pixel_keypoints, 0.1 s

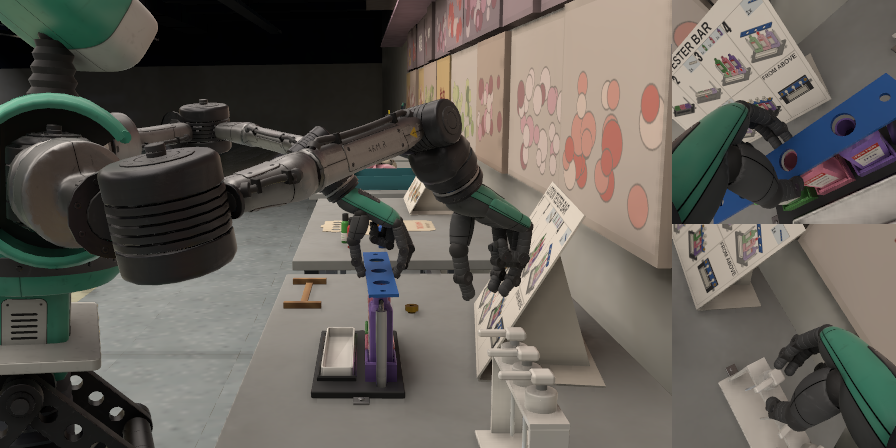R 180 75 905, 1 98 18, 86 -10 50, 33, tips 15 23 124, 24 70 125, 6 71 125, -10 40 66, -21 39 59. L 70 73 1217, 3 98 20, -100 2 2, 40, tips 15 -19 124, 24 -74 125, 6 -75 125, -10 -42 57, -22 -41 52. Base. Camera 1297, -1 -98 -17

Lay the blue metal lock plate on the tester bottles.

R648444500630594501660586499t500499500i500499500m500500499r500500500l501500500 L541460500527569500555568500t501493499i500504500m500504499r500500500l500500500 B500500500
